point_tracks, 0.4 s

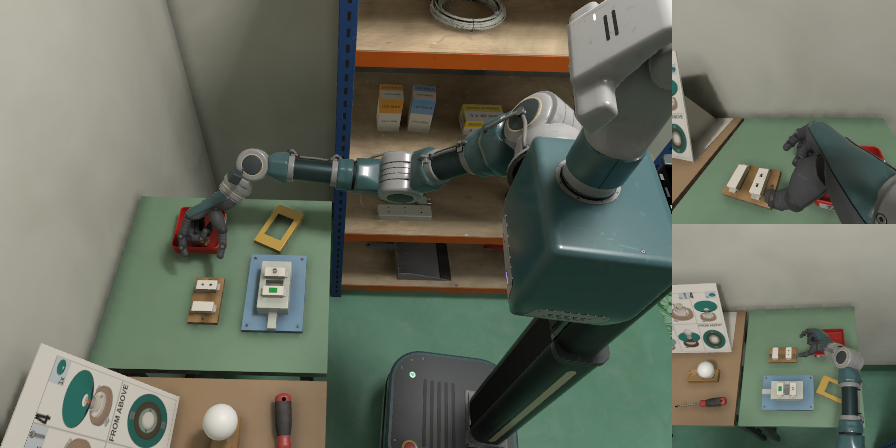R -292 61 1077, -5 99 10, -100 -5 2, 42, tips 15 8 125, 15 85 126, 6 44 74, -10 40 66, -22 39 60. Camera 992, 2 -59 -81
0: (202.6, 195.8, 1.066)
1: (215.3, 251.5, 1.077)
2: (187.3, 250.0, 1.078)
3: (0.015, 0.008, 0.125)
4: (0.015, 0.085, 0.126)
5: (0.006, 0.044, 0.074)
6: (-0.010, 0.040, 0.066)
7: (-0.022, 0.039, 0.060)

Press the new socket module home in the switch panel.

0: (203.8, 204.7, 1.057)
1: (218.2, 260.4, 1.068)
2: (189.6, 259.7, 1.068)
3: (0.015, 0.009, 0.125)
6: (-0.010, 0.040, 0.065)
7: (-0.021, 0.039, 0.060)
